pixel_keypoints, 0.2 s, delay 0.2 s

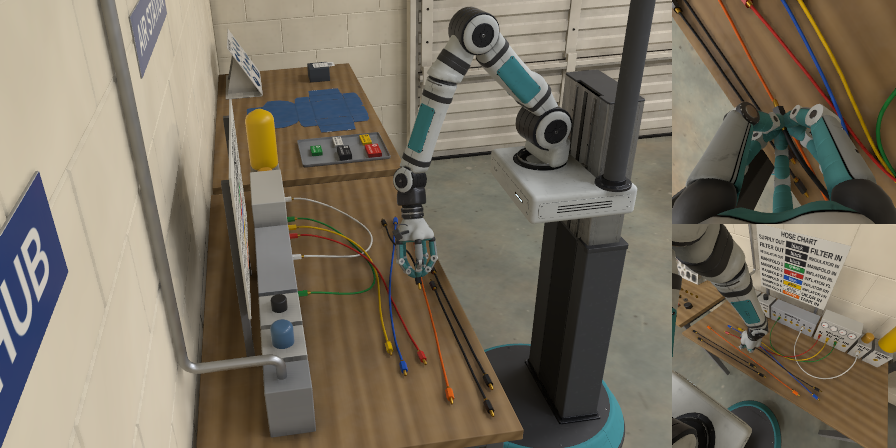R 217 132 1824, 9 99 9, -7 -8 99, 6, tips 0 -11 141, 10 -4 142, 9 7 142, -9 7 142, -11 -4 142. Base. Camera 1118, -5 -87 -49

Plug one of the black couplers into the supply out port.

R589537438585609441585604447t500517487i471511473m480477474r521477473l528510474
